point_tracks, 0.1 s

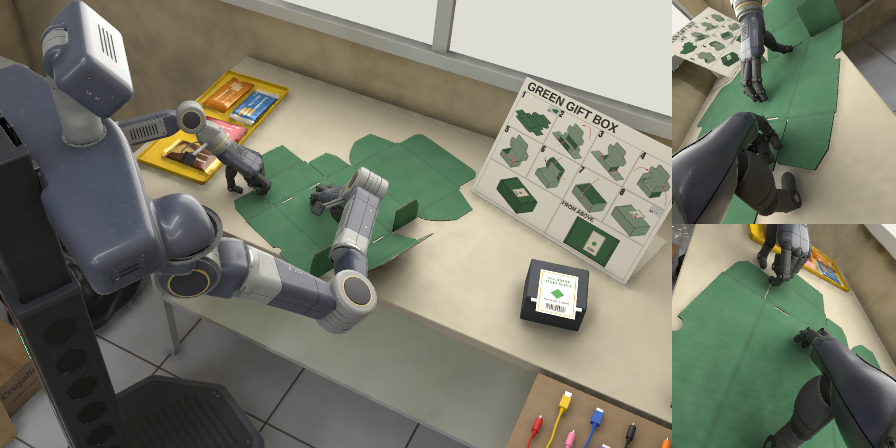R -9 7 1783, -2 71 71, -49 -62 61, 96, tips 15 -36 106, 21 130 107, 4 131 108, -13 131 104, -30 124 84. L -206 -71 1857, 10 72 68, -96 -11 26, 19, tips 17 -23 107, 17 -71 107, 6 -43 74, -9 -40 66, -22 -39 60. Base. Camera 1263, 2 -71 -71
0: (332.2, 187.6, 1.699)
1: (343.7, 241.8, 1.748)
2: (319.1, 210.6, 1.819)
3: (0.015, -0.036, 0.106)
4: (0.021, 0.130, 0.107)
5: (0.004, 0.131, 0.108)
6: (-0.013, 0.131, 0.104)
7: (-0.030, 0.124, 0.084)
10: (240.6, 154.5, 1.775)
11: (242.1, 192.6, 1.862)
12: (257.2, 194.3, 1.852)
13: (0.017, -0.023, 0.107)
14: (0.017, -0.071, 0.107)
15: (0.006, -0.043, 0.074)
16: (-0.009, -0.040, 0.066)
17: (-0.022, -0.039, 0.060)
base: (0.000, 0.000, 0.000)

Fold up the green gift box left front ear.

0: (332.1, 192.2, 1.707)
1: (343.7, 246.0, 1.756)
2: (319.3, 214.8, 1.827)
3: (0.014, -0.036, 0.107)
5: (0.004, 0.130, 0.108)
6: (-0.012, 0.131, 0.104)
7: (-0.031, 0.125, 0.084)
10: (240.7, 155.8, 1.777)
11: (241.8, 193.9, 1.864)
12: (257.9, 195.7, 1.853)
13: (0.018, -0.020, 0.108)
14: (0.017, -0.070, 0.107)
15: (0.006, -0.043, 0.075)
16: (-0.010, -0.040, 0.067)
17: (-0.021, -0.040, 0.059)
